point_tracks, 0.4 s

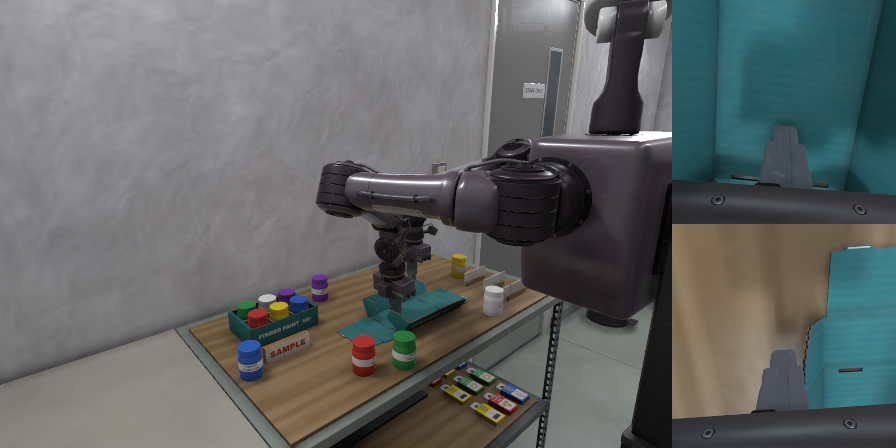R 238 173 1277, 3 97 26, 63 18 -76, 0. L 164 249 1106, 12 93 34, 63 19 -75, 0. Base. Camera 553, -2 -97 -26
0: (411.4, 241.6, 1.246)
1: (408.2, 277.1, 1.284)
2: (413.1, 278.9, 1.269)
10: (392.0, 275.2, 1.065)
11: (397.9, 315.6, 1.098)
12: (392.5, 313.0, 1.113)
base: (0.000, 0.000, 0.000)

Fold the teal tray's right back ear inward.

0: (427.2, 246.8, 1.206)
1: (423.4, 283.3, 1.245)
2: (428.6, 285.2, 1.230)
10: (392.4, 279.1, 1.067)
11: (398.7, 319.4, 1.099)
12: (393.3, 316.8, 1.115)
